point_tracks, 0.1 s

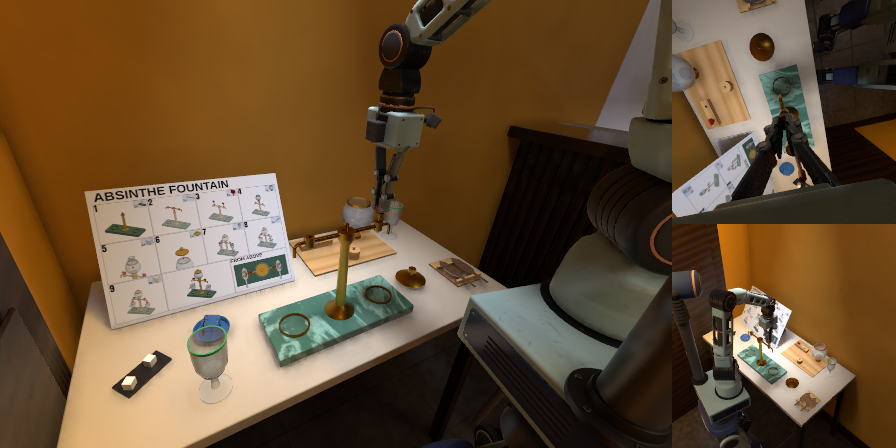R 96 -47 640, -7 89 46, 50 43 -75, 7. Base. Camera 535, 6 -89 -46
0: (389.5, 143.2, 0.585)
1: (376.9, 198.3, 0.650)
2: (384.7, 203.0, 0.630)
base: (0.000, 0.000, 0.000)

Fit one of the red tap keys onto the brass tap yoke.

0: (389.2, 145.9, 0.587)
1: (377.5, 201.0, 0.650)
2: (383.3, 204.6, 0.635)
